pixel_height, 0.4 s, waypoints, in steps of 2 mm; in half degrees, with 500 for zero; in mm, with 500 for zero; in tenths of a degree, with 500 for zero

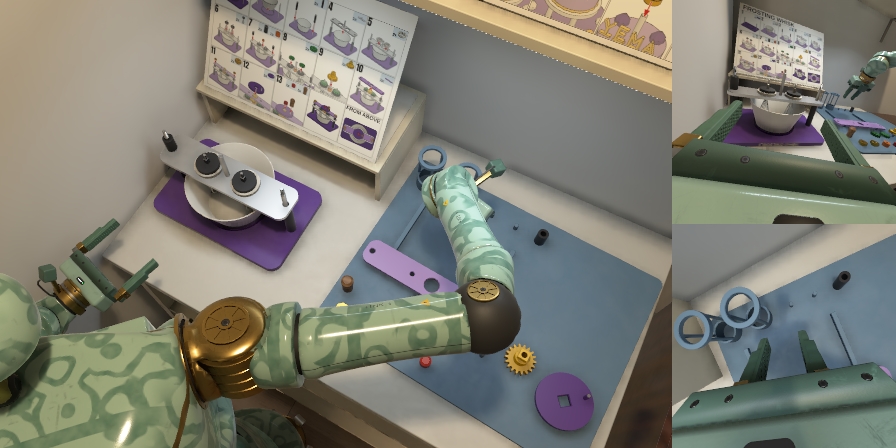R 214 1080 558, 31 89 32, 72 0 -69, 40. L -428 1046 476, 70 -4 72, 72 1 -70, 110. Base. Camera 2025, -4 90 44, 100 4 0

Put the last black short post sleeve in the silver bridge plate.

R545225450502530498500 L130244490 B500500500
